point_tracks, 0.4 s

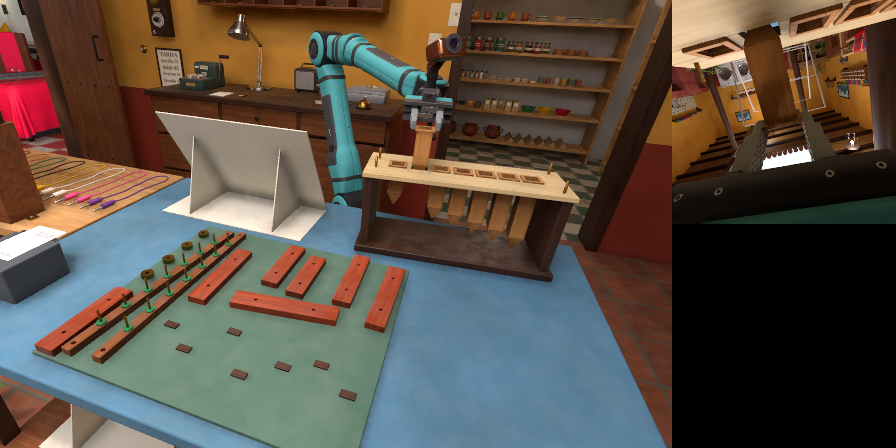R 197 -218 801, -23 58 -78, 97 14 -18, 41. Base. Camera 1248, 4 -88 -47
0: (426.8, 105.0, 0.894)
1: (410.8, 121.9, 0.806)
2: (439.3, 124.3, 0.795)
base: (0.000, 0.000, 0.000)

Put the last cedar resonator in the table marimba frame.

0: (422.2, 134.5, 0.927)
1: (407.5, 154.0, 0.839)
2: (432.2, 156.6, 0.829)
